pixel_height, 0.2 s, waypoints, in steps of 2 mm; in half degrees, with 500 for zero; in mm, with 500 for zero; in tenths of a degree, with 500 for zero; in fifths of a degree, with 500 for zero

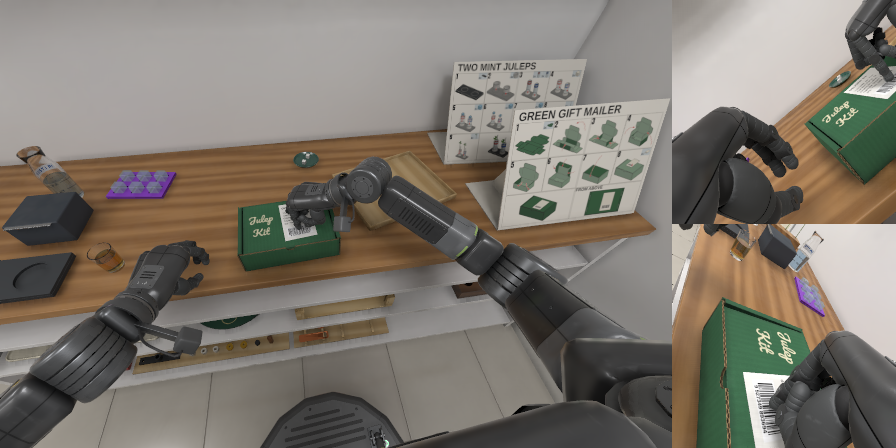R -82 502 416, -23 97 7, -93 -24 26, 0, tips 21 44 80, 18 47 124, 6 43 74, -10 40 66, -22 39 60. L -259 462 273, 2 86 50, -5 50 -86, 15, tips 15 -32 124, 23 -62 125, 6 -62 125, -10 -40 66, -21 -39 59. Base. Head -12 48. Camera 1385, 1 77 64, 100 -1 0

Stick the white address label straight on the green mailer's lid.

R299224444500501501500t500500501i499503500m500500501r500500500l500499501 L198268461500500500499t500500500r500499500l500500500 B500501500 E501500
